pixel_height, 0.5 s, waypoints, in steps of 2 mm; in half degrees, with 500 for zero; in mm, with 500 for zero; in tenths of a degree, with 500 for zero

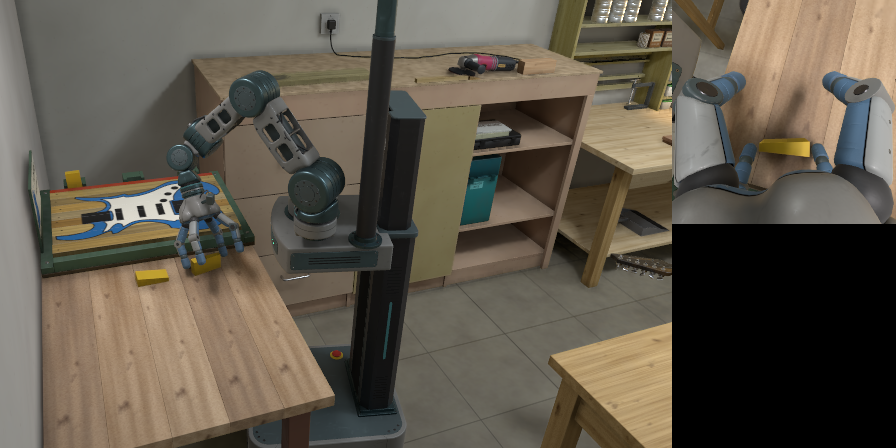R -272 881 1371, 34 83 -45, -92 40 3, 133, tips 0 -76 158, 76 0 158, 0 76 158, -76 0 158. Base. Camera 1770, 3 49 87, 100 -6 0

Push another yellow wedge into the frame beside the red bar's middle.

R212250451503500503501t500500500i501500500m500500500r500500499 B500500500
